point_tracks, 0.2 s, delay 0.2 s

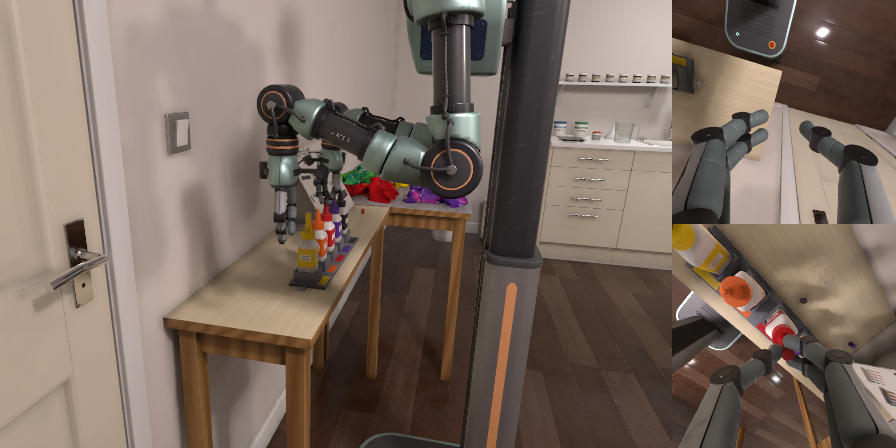R -25 -72 1391, -9 93 35, -58 -34 74, 0, tips 0 -9 145, 12 7 147, -12 9 146. L -100 13 930, -2 96 28, -2 28 -96, 34, tips 0 26 145, 12 -25 146, -12 -25 146. Base. Camera 513, 2 -96 -28
0: (329.7, 156.6, 1.349)
1: (328.1, 198.9, 1.384)
2: (324.0, 196.8, 1.399)
3: (0.000, -0.009, 0.145)
4: (0.012, 0.007, 0.147)
5: (-0.012, 0.009, 0.146)
10: (281.8, 167.4, 0.896)
11: (280.9, 234.2, 0.904)
12: (284.4, 225.8, 0.956)
13: (0.000, 0.026, 0.145)
14: (0.012, -0.025, 0.146)
15: (-0.012, -0.025, 0.146)
base: (0.000, 0.000, 0.000)

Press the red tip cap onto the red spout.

0: (329.9, 159.5, 1.351)
1: (328.3, 201.7, 1.386)
2: (324.4, 199.6, 1.400)
3: (0.000, 0.001, 0.140)
4: (0.012, -0.001, 0.143)
5: (-0.012, 0.001, 0.143)
10: (281.7, 167.4, 0.896)
11: (280.8, 234.2, 0.904)
12: (284.4, 225.7, 0.956)
15: (-0.012, -0.026, 0.146)
